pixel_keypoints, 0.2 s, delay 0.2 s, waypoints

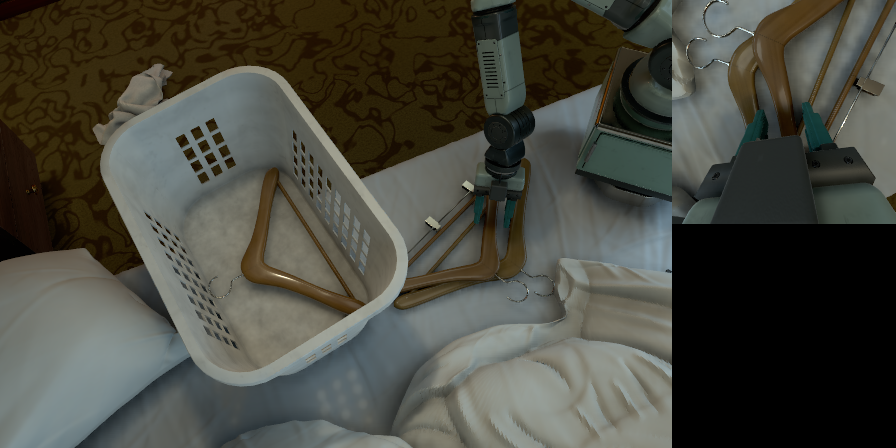R 334 -13 1282, 2 77 63, -97 -14 20, 51. Camera 1808, -9 -44 -89

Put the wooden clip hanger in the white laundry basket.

R662423506
